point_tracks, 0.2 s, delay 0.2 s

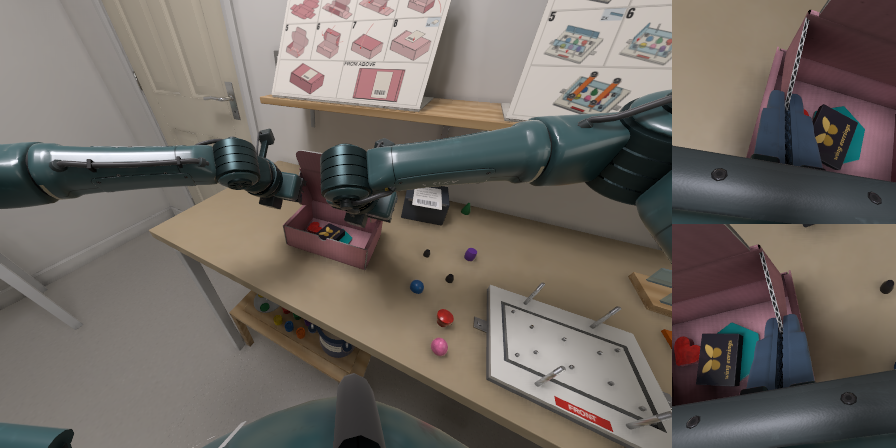R 74 -25 480, 30 18 94, 90 26 -34, 2. L -98 -67 541, 26 12 96, 94 19 -27, 2. Base. Camera 412, 0 -79 -62
0: (358.2, 195.0, 0.367)
1: (364.6, 210.2, 0.484)
2: (374.4, 212.7, 0.476)
10: (267.3, 180.6, 0.426)
11: (298.5, 196.2, 0.538)
12: (290.4, 194.7, 0.544)
base: (0.000, 0.000, 0.000)

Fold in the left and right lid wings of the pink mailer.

0: (357.5, 212.0, 0.377)
1: (357.9, 215.4, 0.498)
2: (374.4, 218.4, 0.488)
10: (263.3, 208.6, 0.425)
11: (293.2, 207.3, 0.539)
12: (285.5, 206.4, 0.543)
